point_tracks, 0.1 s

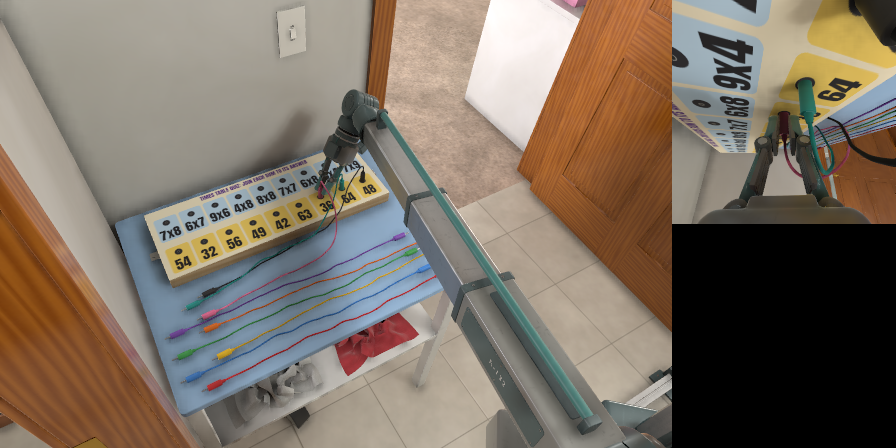R -32 -96 1320, -40 84 36, 74 53 -41, 11. Base. Camera 1030, 2 -63 -78
0: (341.4, 145.1, 1.277)
1: (318.3, 183.3, 1.326)
2: (327.1, 189.3, 1.314)
base: (0.000, 0.000, 0.000)

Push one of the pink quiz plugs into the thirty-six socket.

0: (341.4, 144.7, 1.276)
1: (317.0, 182.1, 1.328)
2: (328.7, 190.0, 1.311)
